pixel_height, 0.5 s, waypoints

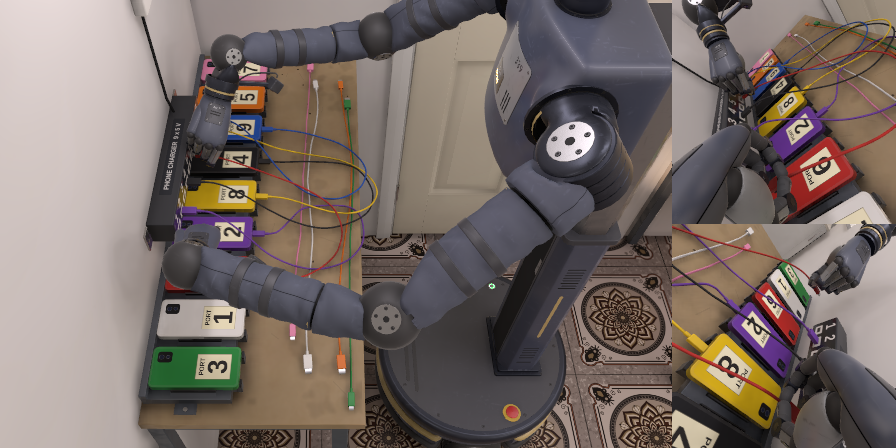R -260 1032 896, -33 94 2, -6 0 -100, 0, tips 18 41 106, 19 52 108, 6 46 62, -10 43 56, -22 42 51. L -228 1022 628, -11 99 5, 1 5 -100, 0, tips 19 -41 106, 19 -53 107, 7 -45 63, -10 -43 56, -22 -42 51. Base. Camera 1144, 0 82 58, 100 0 0

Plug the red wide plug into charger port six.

R200155115500500501500t503522485i505481486m500500500r500500500l500500500 L207266118500500499500t503479485i505520485m500501501r500501500l501501500 B500500501
